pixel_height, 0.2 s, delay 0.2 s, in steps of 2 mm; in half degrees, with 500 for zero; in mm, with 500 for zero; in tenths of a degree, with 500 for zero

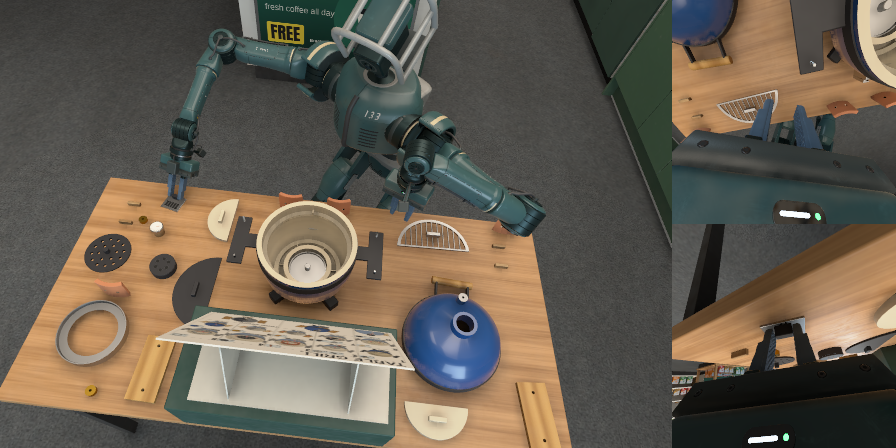R -454 1097 832, -21 80 -56, 93 0 -36, 25. L 216 879 630, -1 100 0, -85 -1 52, 30. Base. Camera 1879, 5 83 56, 100 -5 0

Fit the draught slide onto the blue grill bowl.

R174192394500500500475 B500500500
